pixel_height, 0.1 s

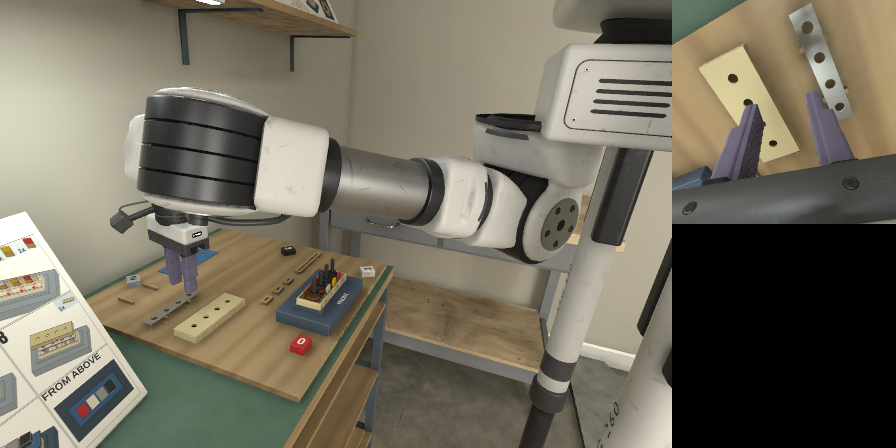R -261 359 617, 1 100 -1, -81 1 59, 36. Base. Camera 450, 2 36 93, 100 -5 0

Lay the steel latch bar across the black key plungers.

R157292074501478501500 B500500500
